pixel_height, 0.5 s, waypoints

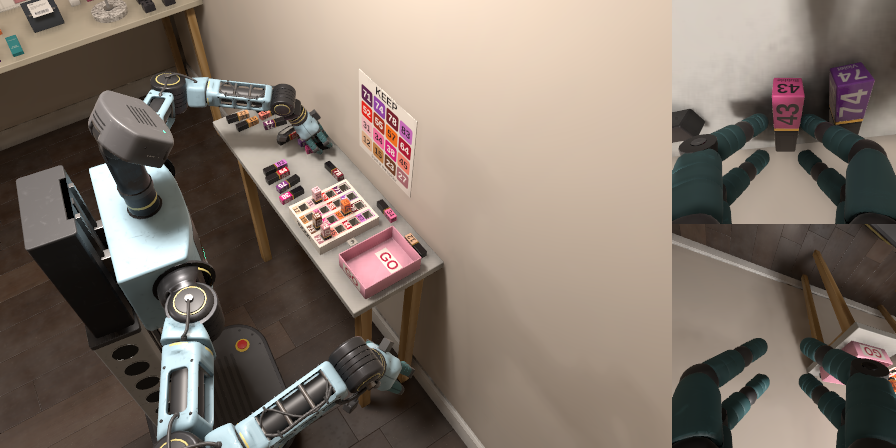R 60 1042 472, 28 88 37, -80 0 60, 27, tips 19 -22 131, 19 21 131, -19 21 131, -19 -21 131. L -92 1204 1279, 43 89 16, -34 0 94, 26, tips 19 21 131, 19 -21 131, -19 -21 131, -19 21 131. Base. Camera 1228, -3 78 62, 100 4 0

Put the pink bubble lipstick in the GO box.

R387366186500500500501t500500500i500500500m500500500r500500500 L321142025500500500477t500493499i500509498m500508499r500492499
